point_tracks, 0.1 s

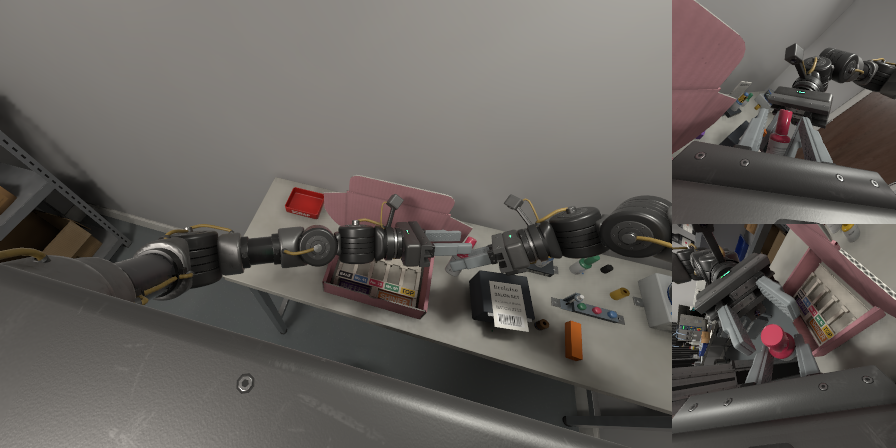R 253 79 624, -82 31 48, 44 -20 88, 29. L 249 36 607, 100 -2 0, 1 40 -91, 44. Base. Head 15 58. Camera 794, 0 -54 -84
0: (521.6, 245.4, 0.567)
1: (455.9, 265.1, 0.603)
2: (457.9, 257.7, 0.646)
10: (398.8, 241.9, 0.606)
11: (464.8, 248.7, 0.577)
12: (452.5, 234.0, 0.636)
base: (0.000, 0.000, 0.000)
head: (0.261, 1.005)

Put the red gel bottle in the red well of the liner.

0: (521.4, 245.4, 0.567)
1: (456.3, 262.8, 0.616)
2: (457.1, 259.8, 0.633)
10: (405.2, 242.2, 0.606)
11: (471.5, 248.9, 0.577)
12: (458.5, 234.2, 0.636)
head: (0.263, 1.004)
